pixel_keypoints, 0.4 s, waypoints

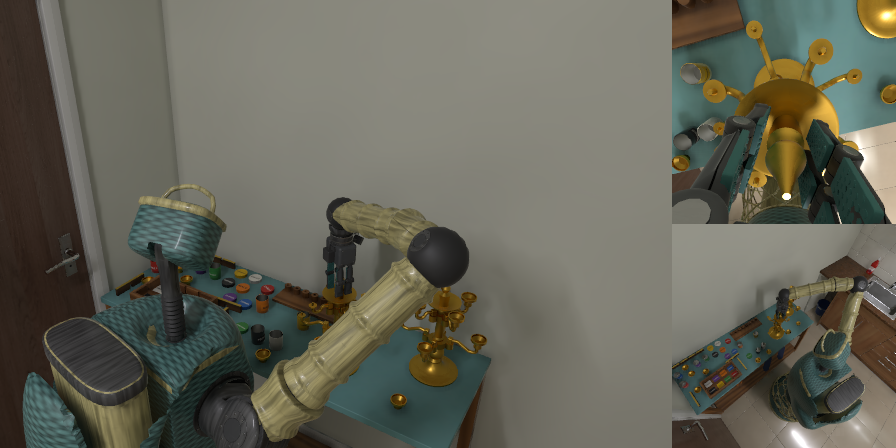R 9 176 1596, -4 89 46, 48 42 -77, 36. Camera 1174, 4 -89 -46

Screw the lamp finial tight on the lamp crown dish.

R504536501492589489512591512
